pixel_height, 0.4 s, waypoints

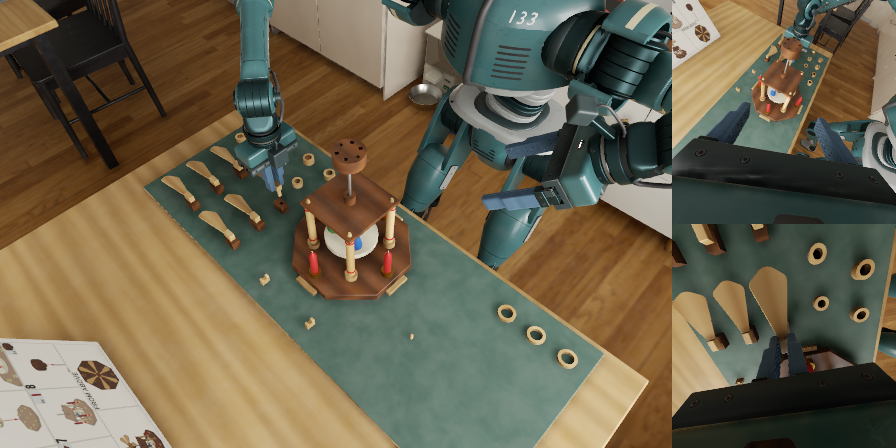R -158 743 681, 1 100 -1, 72 0 69, 11. L 203 496 454, -69 62 38, 47 -1 88, 90. Base. Camera 833, -4 79 61, 100 5 0

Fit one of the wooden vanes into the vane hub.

R282133245501500501489 L504174337
